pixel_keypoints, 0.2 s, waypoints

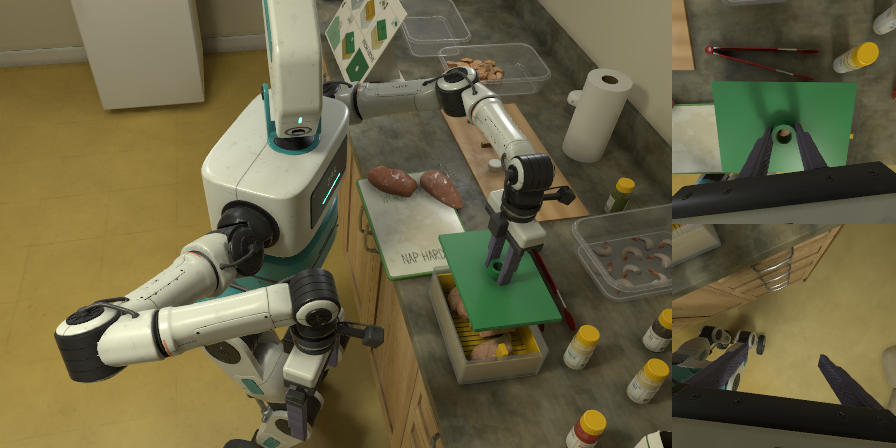R -33 278 974, -2 70 71, -34 66 -67, 128. L 325 92 1195, -2 70 72, 31 69 -66, 39. Base. Camera 1048, 2 -70 -71

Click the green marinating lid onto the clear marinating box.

R478692500494697500461813500 L674508498666583501654556495 B500500500
